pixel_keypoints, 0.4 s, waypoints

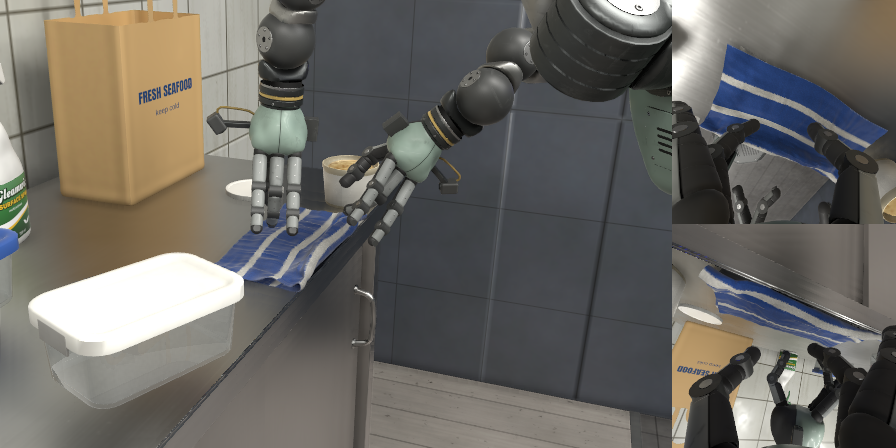R 23 -46 1103, -77 54 33, 6 58 -81, 55, tips 0 -37 145, 23 102 129, 0 35 147, -23 102 129. L -91 -26 1066, -11 92 38, -11 -39 91, 55, tips 0 37 145, 23 -101 131, 0 -36 147, -23 -101 131. Camera 423, 3 -94 -35

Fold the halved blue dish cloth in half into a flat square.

R573400473504448477496473463t500499500m500500500r500500500 L421338546429446541407469540t500500500i500498498m500500500r500498498
